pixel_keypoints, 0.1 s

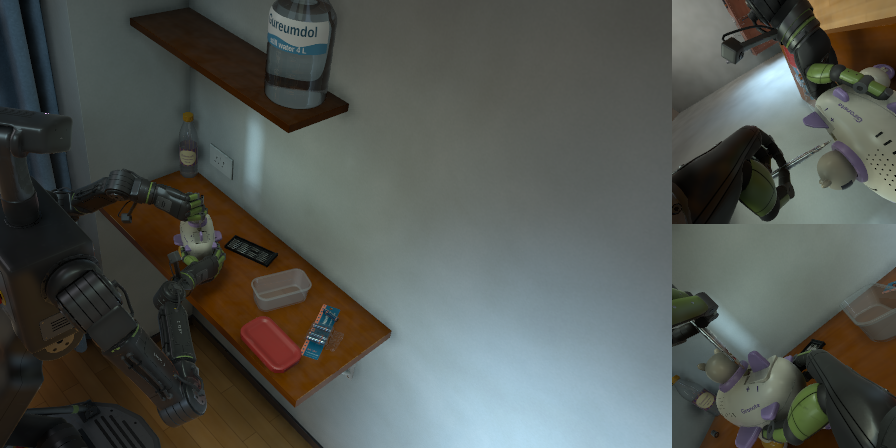R -384 71 1733, -33 -47 82, 94 -8 33, 73, tips 15 3 125, 21 92 126, 5 90 125, -12 85 121, -28 104 102. L -353 -53 1654, 70 -17 70, -62 -63 47, 0, tips 18 -38 105, 19 -55 107, 6 -45 61, -10 -44 55, -22 -43 50. Base. Camera 1271, 14 -77 -62

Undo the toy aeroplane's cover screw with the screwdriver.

R371570500350538501378533498t504554487i499462496m501480497r500500500l500501499 L325469510368465500371475496t505473481i508527472m500500501r500499500l500501501 B500500500
